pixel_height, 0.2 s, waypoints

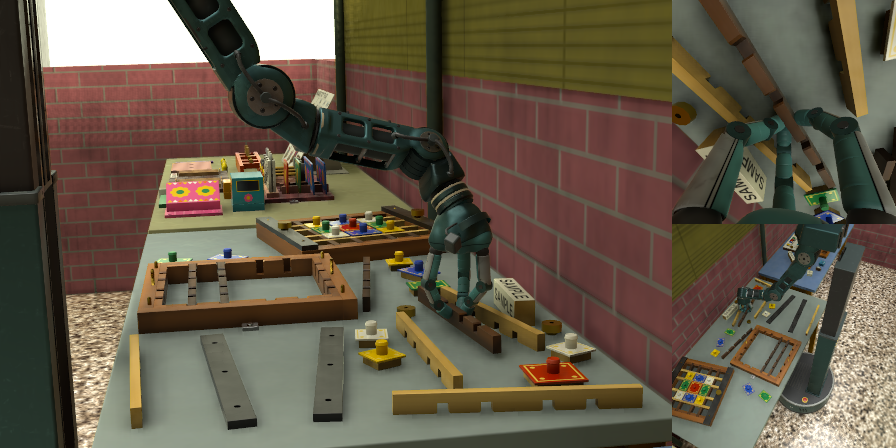R 180 404 1418, 0 100 0, -72 0 70, 8, tips 0 -7 152, 19 11 152, -6 4 152. Base. Camera 438, -1 19 98, 100 3 0

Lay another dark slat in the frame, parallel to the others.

R457289060500500500492t500509494i487492493m513492491 B500500500
